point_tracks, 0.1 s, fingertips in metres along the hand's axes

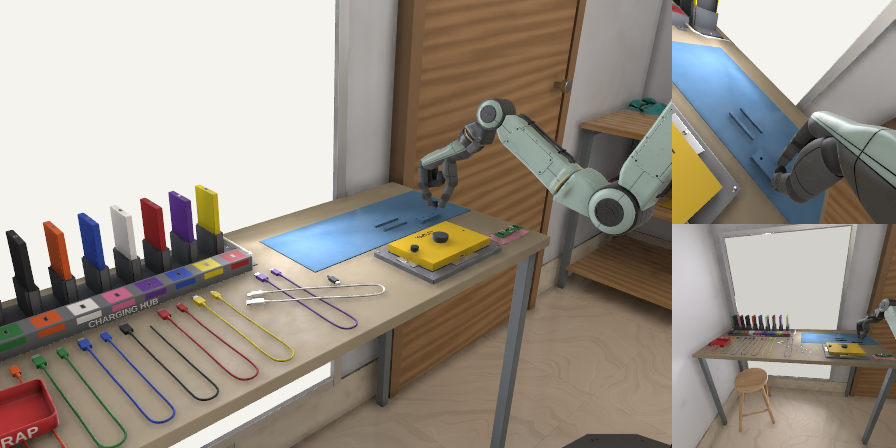R 250 -60 1500, -1 92 39, -84 -22 49, 3, tips 20 39 148, 22 70 150, 8 54 77, -14 51 68. Base. Camera 1388, 1 -92 -39
0: (438.3, 152.9, 1.454)
1: (438.9, 200.1, 1.495)
2: (430.3, 198.2, 1.506)
3 thumb: (0.020, 0.039, 0.148)
4 index: (0.022, 0.070, 0.150)
5 middle: (0.008, 0.054, 0.077)
6 ring: (-0.014, 0.051, 0.068)
base: (0.000, 0.000, 0.000)

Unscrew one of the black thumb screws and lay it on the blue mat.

0: (436.9, 155.8, 1.463)
1: (436.6, 202.4, 1.505)
2: (429.4, 200.7, 1.516)
3 thumb: (0.021, 0.052, 0.144)
4 index: (0.023, 0.058, 0.145)
5 middle: (0.008, 0.055, 0.076)
6 ring: (-0.014, 0.052, 0.067)
